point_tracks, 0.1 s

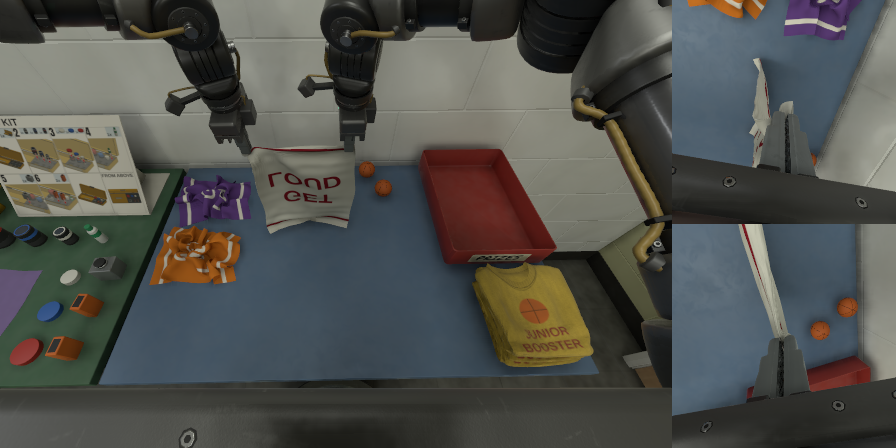R 28 -176 608, -1 42 91, -3 -91 42, 3. L -199 -170 604, 0 42 91, -3 -91 42, 2. Base. Head 0 54. Camera 1509, 0 -58 -81
0: (351.3, 98.7, 0.499)
1: (348.1, 147.8, 0.603)
2: (347.6, 139.8, 0.612)
10: (224.5, 101.0, 0.495)
11: (245.0, 142.0, 0.608)
12: (243.9, 149.8, 0.599)
base: (0.000, 0.000, 0.000)
head: (-0.001, 0.949)

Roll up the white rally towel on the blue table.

0: (351.3, 115.8, 0.510)
1: (348.8, 164.9, 0.608)
2: (348.2, 156.5, 0.620)
10: (226.7, 117.6, 0.505)
11: (245.9, 158.8, 0.615)
12: (244.5, 166.3, 0.604)
head: (-0.002, 0.949)
